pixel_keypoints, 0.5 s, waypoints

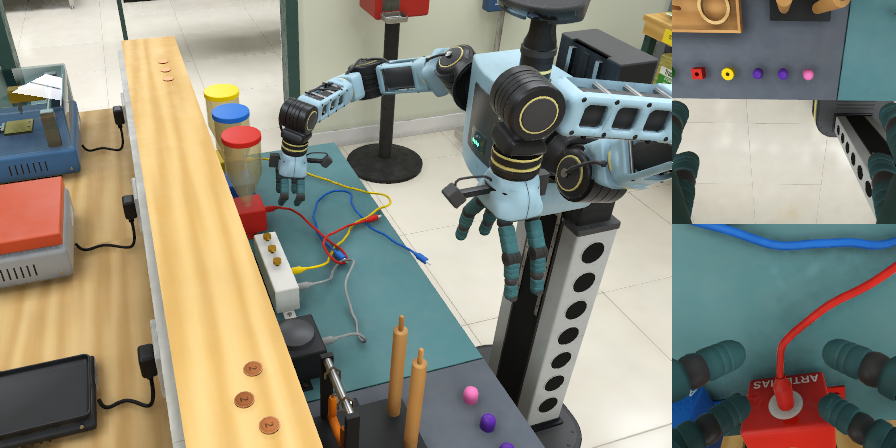R -116 -55 1535, -15 83 54, 16 56 -81, 39, tips 19 -27 112, 19 28 112, -19 28 112, -19 -28 112. L 214 43 855, -1 82 57, -32 -55 78, 112, tips 19 66 131, 19 -66 131, -19 -66 131, -19 66 131. Base. Camera 1690, 1 -82 -57

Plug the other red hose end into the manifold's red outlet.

R483397475488455477472468487t500500500i500500500r500500500 L674432500 B500500500
